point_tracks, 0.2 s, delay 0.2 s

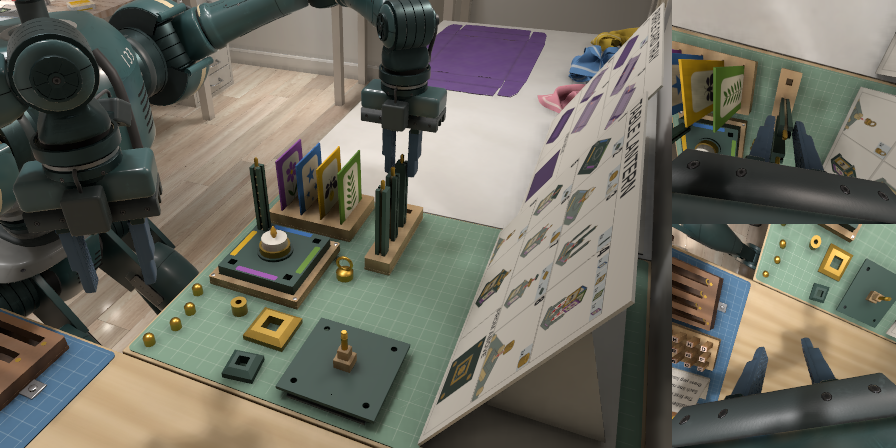R -212 48 574, 4 82 57, 98 -14 14, 45. L 97 -87 876, 3 82 57, 91 21 -36, 24. Base. Camera 563, -3 -82 -57
0: (83.8, 164.5, 0.506)
1: (83.3, 277.4, 0.570)
2: (152.3, 267.2, 0.579)
10: (403.0, 87.9, 0.807)
11: (414.5, 167.1, 0.868)
12: (386.3, 161.7, 0.883)
base: (0.000, 0.000, 0.000)

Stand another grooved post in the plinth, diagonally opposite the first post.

0: (83.6, 164.5, 0.506)
1: (83.2, 277.4, 0.570)
2: (152.1, 267.2, 0.579)
10: (403.3, 88.3, 0.807)
11: (409.9, 166.6, 0.871)
12: (391.3, 163.1, 0.881)
